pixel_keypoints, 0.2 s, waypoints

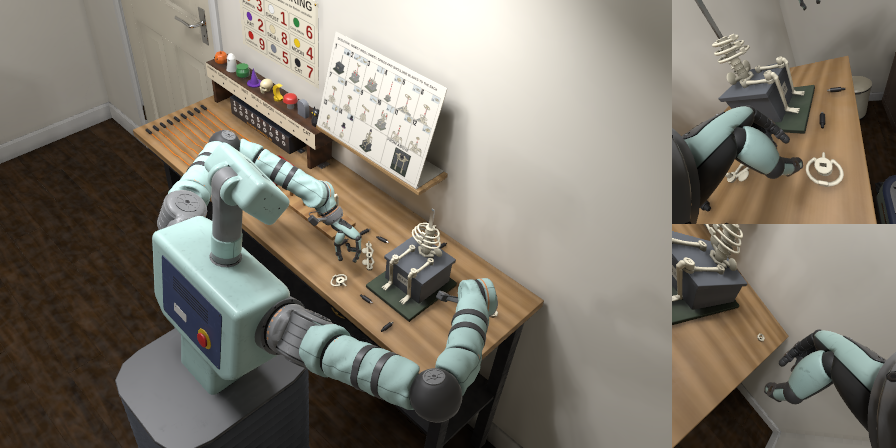R 340 225 1551, -2 73 68, 62 -53 58, 17, tips 13 18 104, 13 61 105, 5 36 62. L 33 96 1860, -6 94 33, -99 -10 9, 15, tips 13 -20 104, 13 -59 106, 5 -36 62. Base. Camera 1409, 1 -73 -68

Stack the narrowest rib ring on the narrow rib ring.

R651590500637649499647632501t500500500i500499500m500500500 L510495505502553505511555504t500501500i500500499m500500500 B500500500
